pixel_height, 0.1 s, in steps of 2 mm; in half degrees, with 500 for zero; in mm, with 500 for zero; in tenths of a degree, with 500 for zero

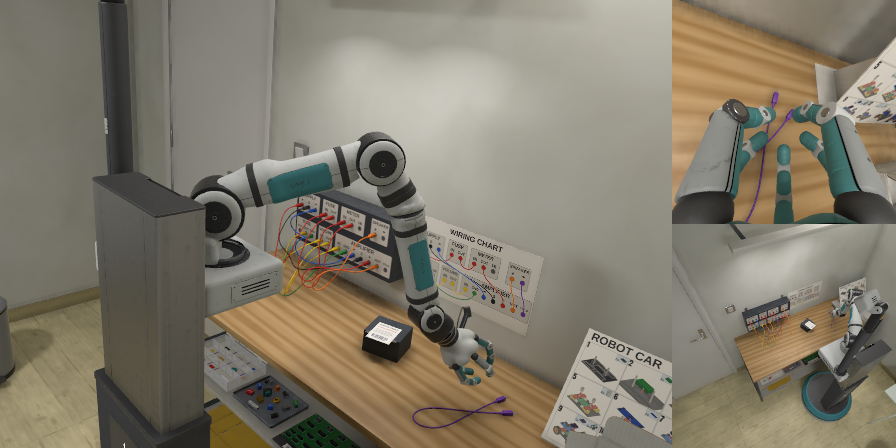R 444 799 1202, 69 69 21, 6 23 -97, 42, tips 0 -29 146, 28 -9 147, 17 23 146, -17 24 146, -28 -9 147. Base. Camera 1688, 3 34 94, 100 -9 0

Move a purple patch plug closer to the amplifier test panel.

R485381432499502501501t500500500i500500500m501501500r499501500l500500500 B500500500
